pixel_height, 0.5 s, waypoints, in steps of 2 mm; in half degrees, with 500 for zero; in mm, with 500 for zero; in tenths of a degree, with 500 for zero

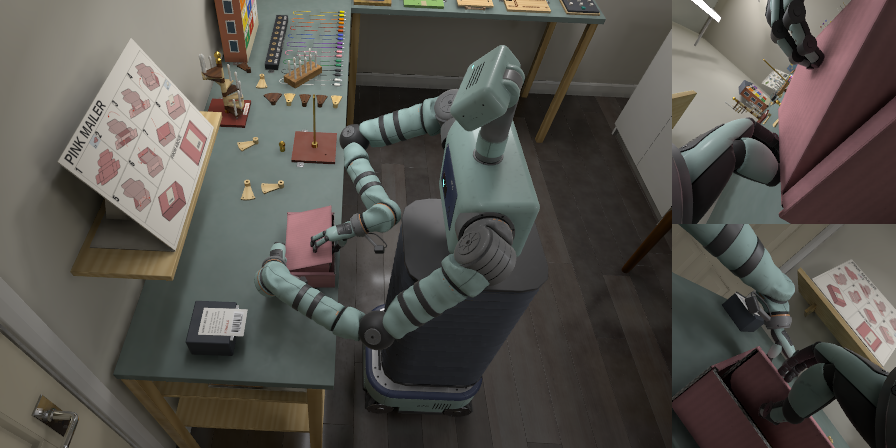R -8 1095 793, -44 90 -1, -88 -44 -18, 40, tips 13 11 105, 17 64 105, 3 64 104. L -131 1151 797, -3 94 34, 7 35 -94, 2, tips 12 -31 104, 18 -46 106, 3 -46 105. Base. Camera 2042, 2 78 63, 100 -2 0

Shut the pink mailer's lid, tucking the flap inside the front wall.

R322249473501500499488t498502499i501500500m500501501 L280259445500500500499t500499500i500500500m500499501 B500500500
